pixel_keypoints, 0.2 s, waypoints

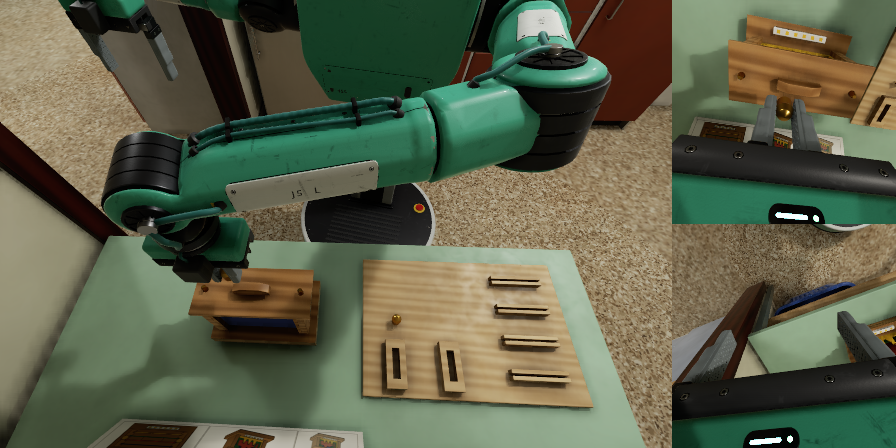R -342 -273 557, 2 53 85, 97 20 -15, 110. L -160 72 469, 2 52 85, 100 3 -4, 17. Base. Camera 656, -2 -53 -85

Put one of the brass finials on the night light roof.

R259148500 L323509510370572508356570506 B500500500
